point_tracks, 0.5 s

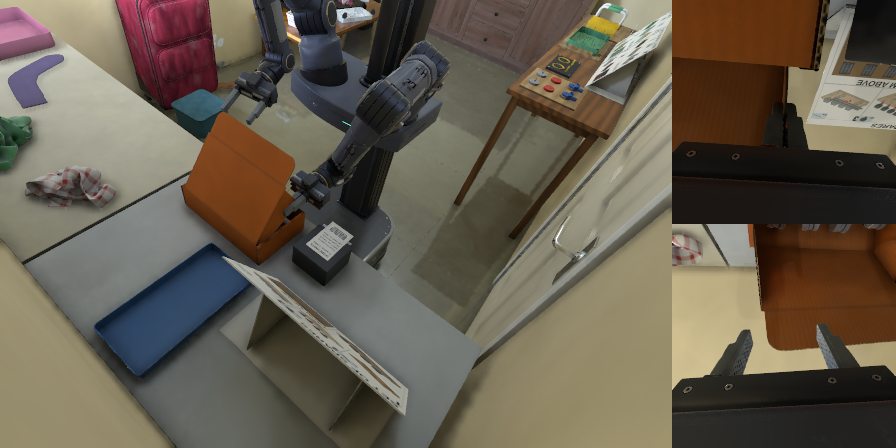R -272 -306 1023, -48 81 -33, 88 45 -17, 72. L -133 -36 974, -65 61 -46, 76 55 -34, 2. Base. Camera 868, 13 -64 -76
0: (260.4, 82.5, 1.062)
1: (222.9, 105.9, 1.031)
2: (250.7, 119.2, 1.016)
10: (315.1, 183.8, 1.030)
11: (287.6, 211.6, 0.970)
12: (281.5, 207.0, 0.978)
base: (0.000, 0.000, 0.000)

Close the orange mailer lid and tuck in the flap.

0: (258.1, 62.5, 0.927)
1: (231.4, 104.0, 0.905)
2: (268.8, 113.5, 0.934)
10: (315.1, 183.9, 1.030)
11: (287.4, 211.5, 0.971)
12: (281.8, 207.4, 0.978)
